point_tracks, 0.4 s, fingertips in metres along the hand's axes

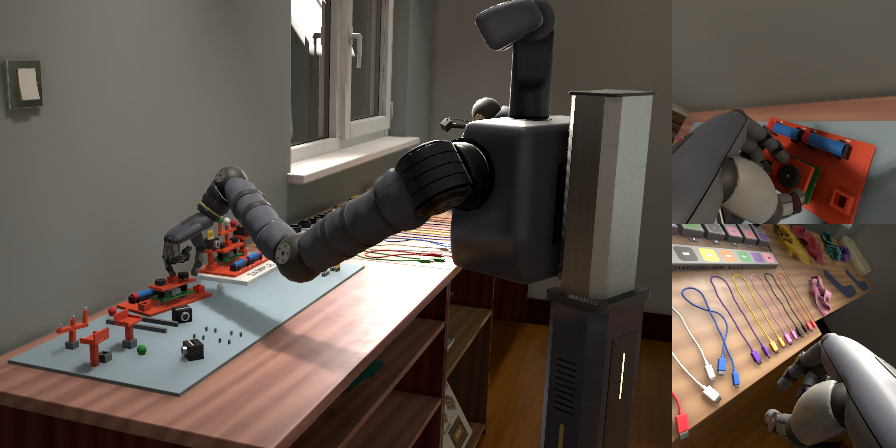R 372 -116 2199, 7 97 23, -9 -22 97, 13, tips 15 27 124, 15 66 126, 7 44 74, -10 40 66, -22 39 60. L -334 103 1774, -2 98 21, 96 -4 28, 18, tips 15 -24 124, 15 -70 126, 7 -44 74, -10 -40 66, -21 -39 60. Base. Camera 551, 2 -98 -21
0: (470.3, 136.2, 2.171)
1: (473.3, 181.2, 2.183)
2: (470.2, 179.1, 2.214)
3 thumb: (0.015, 0.027, 0.124)
4 index: (0.015, 0.066, 0.126)
5 middle: (0.007, 0.044, 0.074)
6 ring: (-0.010, 0.040, 0.066)
7 little: (-0.022, 0.039, 0.060)
10: (181.1, 216.2, 1.748)
11: (191.2, 269.3, 1.779)
12: (173.6, 270.3, 1.768)
13 thumb: (0.015, -0.024, 0.124)
14 index: (0.015, -0.070, 0.126)
15 middle: (0.007, -0.044, 0.074)
16 ring: (-0.010, -0.040, 0.066)
17 little: (-0.021, -0.039, 0.060)
base: (0.000, 0.000, 0.000)

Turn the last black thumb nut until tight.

0: (470.3, 136.1, 2.171)
1: (473.3, 181.1, 2.183)
2: (470.3, 179.1, 2.214)
5 middle: (0.006, 0.044, 0.074)
7 little: (-0.021, 0.039, 0.060)
10: (181.2, 216.5, 1.748)
11: (190.4, 269.7, 1.777)
12: (174.6, 270.6, 1.768)
13 thumb: (0.015, -0.028, 0.124)
14 index: (0.015, -0.064, 0.126)
16 ring: (-0.010, -0.040, 0.065)
17 little: (-0.022, -0.040, 0.059)
